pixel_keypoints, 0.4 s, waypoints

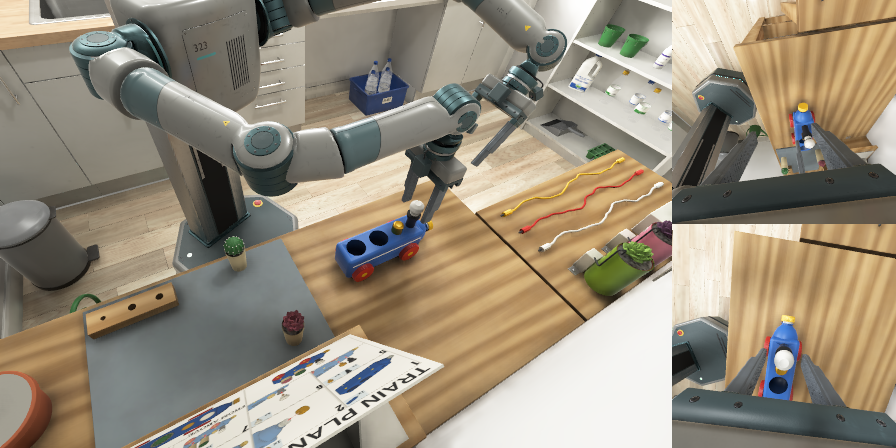R 192 -40 798, -7 63 77, 48 70 -53, 64. L 314 -190 840, -55 71 44, 48 70 -53, 99. Base. Camera 1506, 7 -63 -77

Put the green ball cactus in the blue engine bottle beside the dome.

R595409487569449491592488485 L659324499640407499608366499 B500500500
